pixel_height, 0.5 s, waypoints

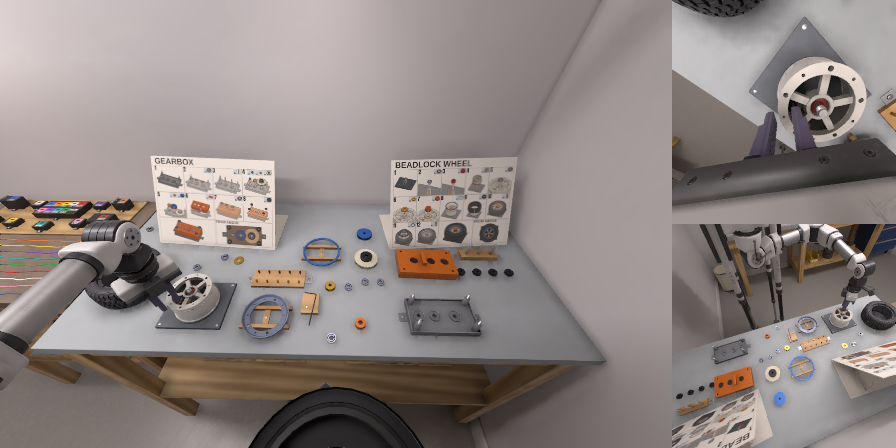R -417 541 315, 0 100 0, 61 0 79, 22. Base. Head 0 42. Camera 626, 0 67 74, 100 0 0

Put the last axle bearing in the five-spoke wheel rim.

R166298095 B500500500
